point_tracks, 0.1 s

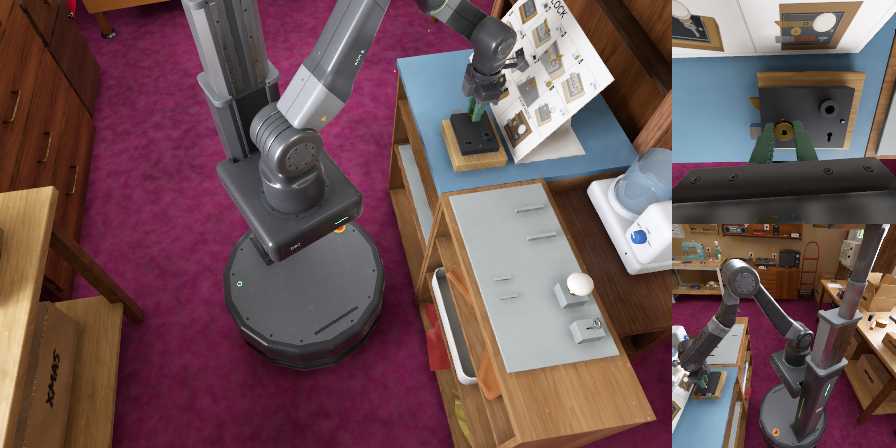R 360 -291 1288, 4 52 85, 21 83 -52, 23. Base. Camera 1044, -4 -53 -85
0: (483.4, 75.5, 1.185)
1: (470.3, 105.5, 1.299)
2: (476.3, 117.3, 1.276)
base: (0.000, 0.000, 0.000)

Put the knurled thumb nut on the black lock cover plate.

0: (483.1, 75.7, 1.187)
1: (471.7, 108.6, 1.294)
2: (474.5, 114.3, 1.284)
